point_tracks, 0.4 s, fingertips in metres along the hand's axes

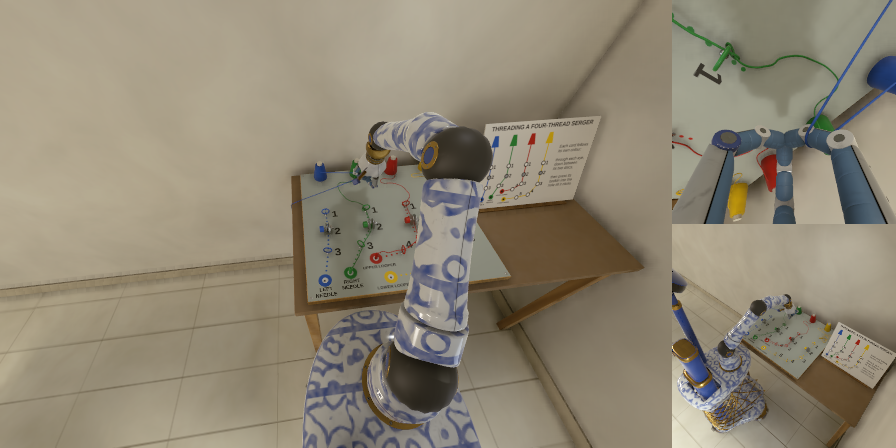R 116 -167 896, -4 28 96, -35 -90 25, 0, tips 0 -7 135, 7 4 136, -5 4 136. Base. Head -6 51. Camera 1455, 0 -62 -78
0: (372.2, 160.8, 0.781)
1: (367.3, 180.3, 0.893)
2: (365.2, 175.7, 0.898)
3 thumb: (0.000, -0.007, 0.135)
4 index: (0.007, 0.004, 0.136)
5 middle: (-0.005, 0.004, 0.136)
base: (0.000, 0.000, 0.000)
head: (-0.113, 0.897)

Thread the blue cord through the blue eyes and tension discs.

0: (377.4, 160.5, 0.782)
1: (372.2, 179.9, 0.894)
2: (369.9, 175.3, 0.899)
3 thumb: (0.000, -0.001, 0.131)
4 index: (-0.001, -0.001, 0.130)
5 middle: (0.003, -0.002, 0.130)
head: (-0.111, 0.897)
